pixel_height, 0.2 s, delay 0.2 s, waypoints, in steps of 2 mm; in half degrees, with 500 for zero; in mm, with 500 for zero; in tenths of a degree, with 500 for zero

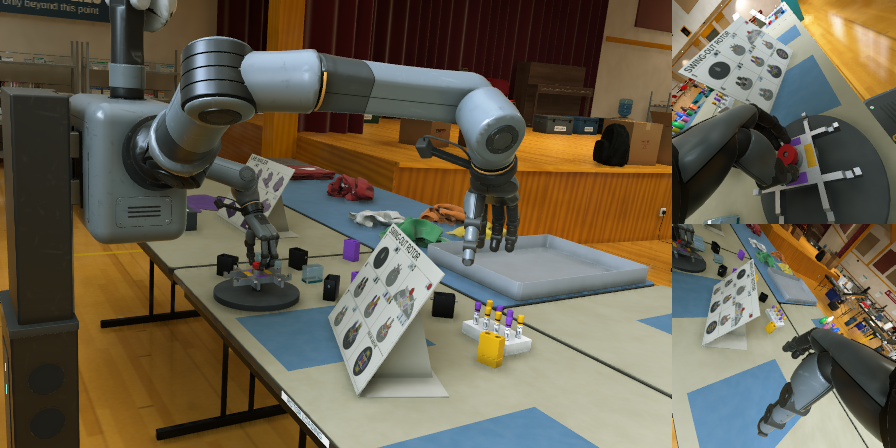R 236 243 948, -1 100 0, 44 1 90, 96, tips 17 -13 122, 29 106 123, 6 107 125, -18 107 121. L -175 523 1714, -2 100 -2, -73 0 69, 34, tips 17 -21 124, 26 -71 125, 6 -71 124, -13 -42 58. Base. Camera 1425, 2 23 97, 100 -8 0

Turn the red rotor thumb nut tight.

R478248591500500500500t500500500 L258262451501428499501t500500499i500499500m500499500r500502509 B500500500
